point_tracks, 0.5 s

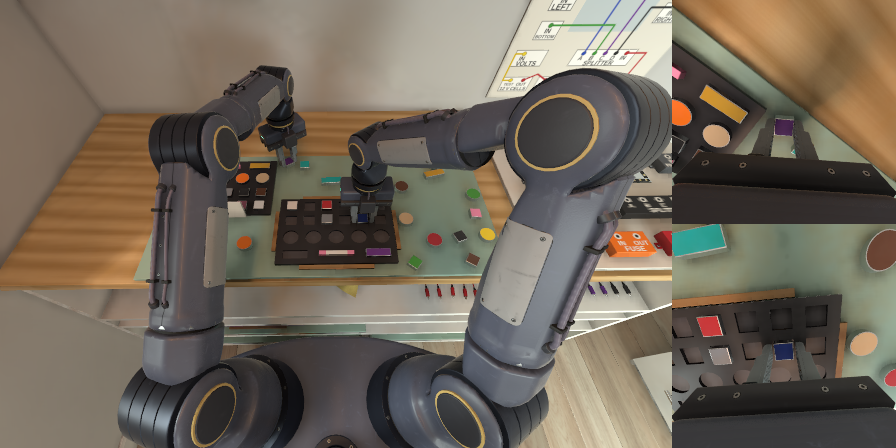R 65 -17 707, 0 55 84, 100 -1 1, 31. L -135 -182 818, 0 55 83, 82 -47 31, 25. Base. Head -1 56. Camera 611, 0 -55 -83
0: (366.3, 183.1, 0.606)
1: (351.4, 216.0, 0.707)
2: (372.3, 215.7, 0.707)
10: (280.4, 122.7, 0.718)
11: (294.0, 155.3, 0.825)
12: (280.0, 161.8, 0.811)
base: (0.000, 0.000, 0.000)
head: (-0.014, 0.986)

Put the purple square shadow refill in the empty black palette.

0: (387.7, 180.3, 0.579)
1: (365.3, 214.9, 0.679)
2: (394.3, 214.5, 0.679)
10: (287.2, 120.4, 0.678)
11: (300.0, 155.9, 0.783)
12: (286.7, 160.9, 0.773)
